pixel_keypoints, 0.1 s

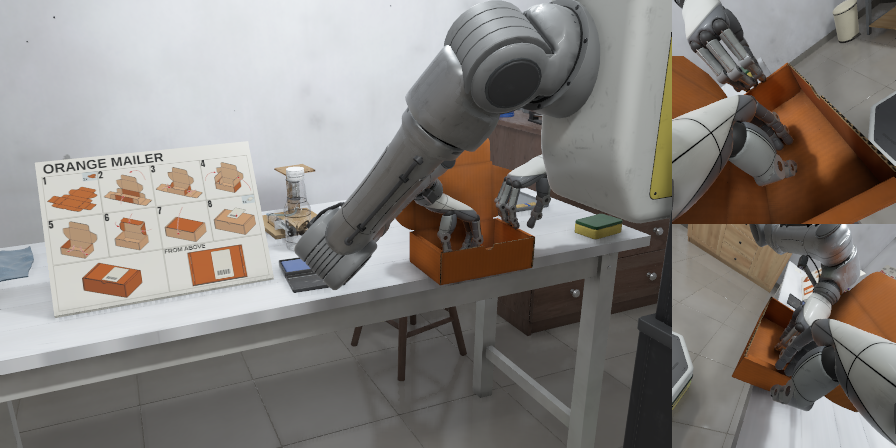R 400 -5 1303, -5 96 28, -98 0 -19, 22, tips 15 31 134, 25 69 134, 6 68 133, -11 71 132. L 266 69 1300, 6 96 28, -95 15 -29, 24, tips 15 -31 134, 25 -71 135, 6 -72 135, -11 -71 131. Base. Camera 1263, -3 -95 -32

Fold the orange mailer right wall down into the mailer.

R691426505694508505673508504t500500500i500502501m500503502r500500500 L622473502615557501630553500t501497500i500500500m501500502r500500500 B500500500
